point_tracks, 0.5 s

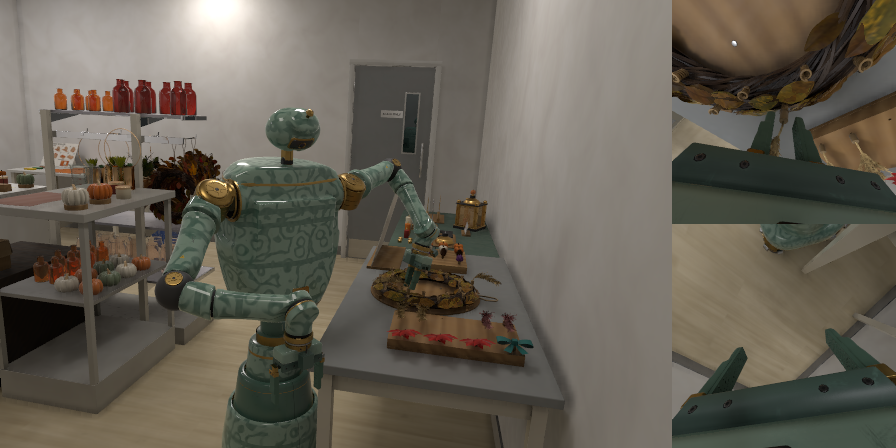R -95 403 1184, -4 98 22, 79 -10 60, 110. L 269 222 1787, -28 96 9, 44 21 -87, 26. Base. Camera 683, 4 -98 -22
0: (297.3, 343.8, 1.159)
1: (272.6, 397.9, 1.145)
2: (317.8, 381.7, 1.223)
10: (418.4, 252.7, 1.776)
11: (412.4, 286.0, 1.767)
12: (405.2, 281.9, 1.807)
base: (0.000, 0.000, 0.000)

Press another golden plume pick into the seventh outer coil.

0: (297.1, 343.8, 1.158)
1: (272.4, 397.9, 1.145)
2: (317.7, 381.7, 1.223)
10: (424.1, 241.7, 1.666)
11: (425.5, 277.6, 1.668)
12: (413.1, 274.0, 1.699)
